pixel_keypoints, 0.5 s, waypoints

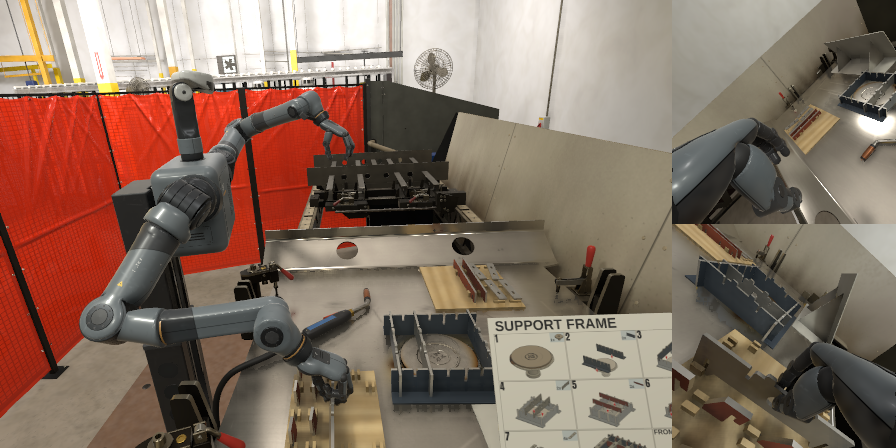R -9 375 819, 6 94 34, 100 -6 -1, 4, tips 17 37 124, 24 57 126, 6 58 125, -13 40 67. L 9 -252 1385, 5 94 33, -97 -2 23, 45, tips 17 -16 123, 26 -78 125, 6 -77 125, -15 -78 121. Base. Camera 714, -5 -94 -34

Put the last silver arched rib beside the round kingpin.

R490679494490747494498746494t504529487i499483493m500487493r500500497 L500348500t500500500i500499500m500500500r500500500 B500500500
